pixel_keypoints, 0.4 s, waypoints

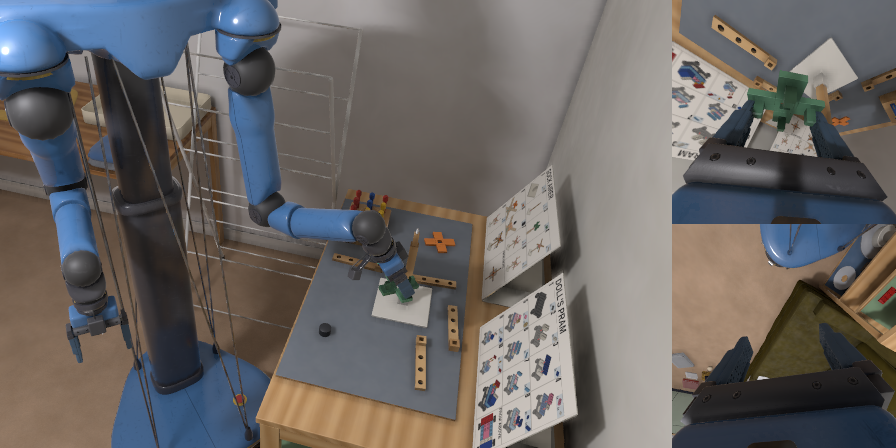R -526 281 1291, -1 85 53, 90 -22 37, 94. L 162 141 1429, 40 60 70, -35 -61 72, 79. Base. Camera 2004, 7 -78 -63

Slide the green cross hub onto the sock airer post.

R258622500 L564434523581474506582505508 B500500500
